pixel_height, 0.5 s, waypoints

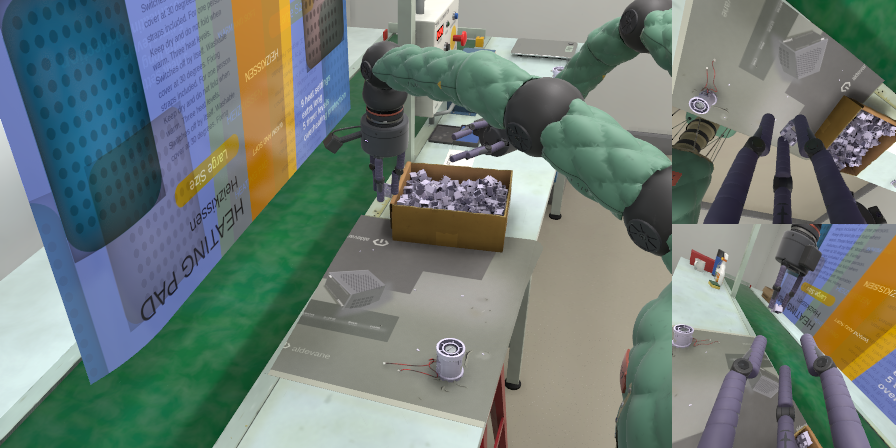R 217 667 1306, -79 -6 -61, -26 -87 42, 42. L 54 665 1157, -2 100 8, -62 -7 78, 25. Camera 937, -3 54 84, 100 5 0

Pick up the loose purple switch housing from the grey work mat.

R432191251487501516500 L398192292486419463475
